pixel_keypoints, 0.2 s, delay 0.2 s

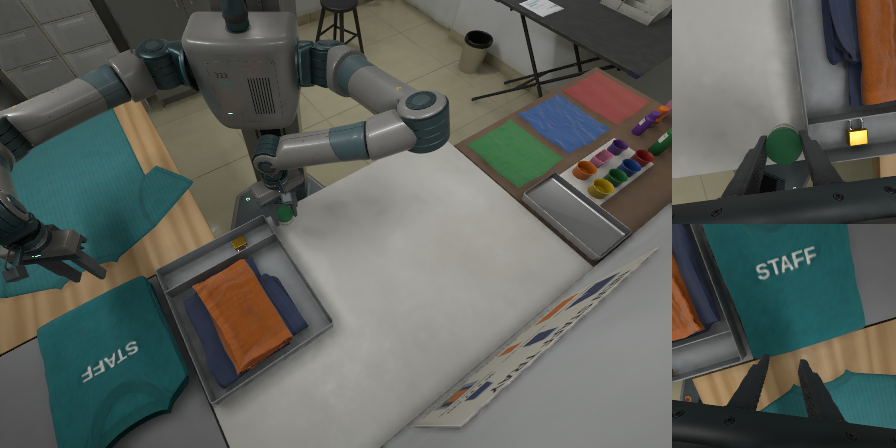R -592 121 793, -1 52 85, -99 12 -8, 46. L -150 -23 973, 0 52 85, -84 47 -29, 49. Base. Camera 1715, 1 -52 -85

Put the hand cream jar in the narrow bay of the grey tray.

R217540500 L411465473411509477430494475 B500500500
